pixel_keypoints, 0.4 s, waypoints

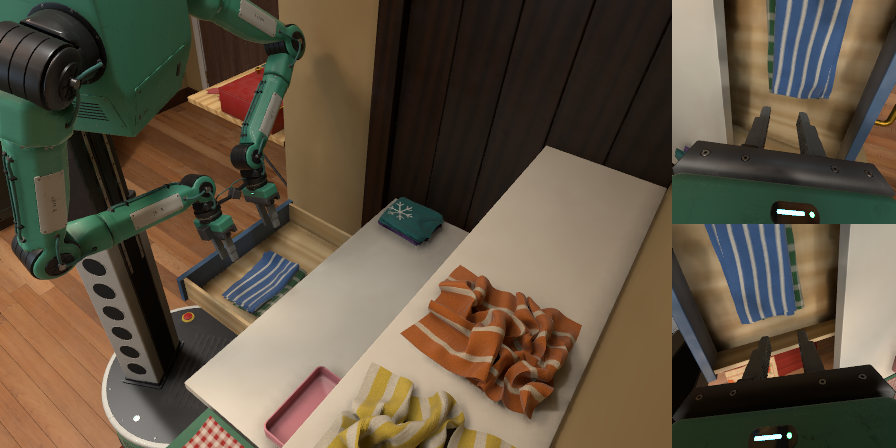R -293 85 1347, 28 84 46, 77 9 -63, 35. L -191 -6 1459, 26 86 43, -71 -13 70, 35. Base. Camera 1812, 3 -75 -66

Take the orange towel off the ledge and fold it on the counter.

R376487493387541493400545493 L422439494430492494441495494 B500500500
